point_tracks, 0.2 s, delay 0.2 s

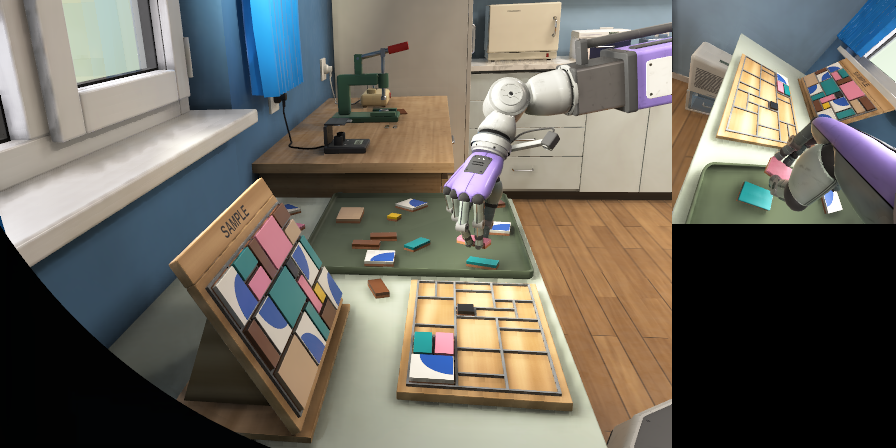R 233 21 982, 5 94 35, -64 30 -71, 19, tips 15 29 121, 23 63 123, 6 64 122, -8 29 64, -17 31 56. Base. Camera 1205, -4 -94 -33
0: (480.4, 164.8, 0.940)
1: (483.1, 232.3, 0.996)
2: (472.1, 239.7, 0.968)
3: (0.015, 0.029, 0.121)
4: (0.023, 0.063, 0.123)
5: (0.006, 0.064, 0.122)
6: (-0.008, 0.029, 0.064)
7: (-0.017, 0.031, 0.056)
base: (0.000, 0.000, 0.000)

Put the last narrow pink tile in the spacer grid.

0: (497.5, 192.5, 0.832)
1: (494.7, 268.1, 0.884)
2: (492.8, 274.8, 0.863)
3: (0.017, 0.041, 0.118)
4: (0.023, 0.057, 0.122)
5: (0.006, 0.059, 0.120)
6: (-0.008, 0.029, 0.063)
7: (-0.016, 0.031, 0.057)
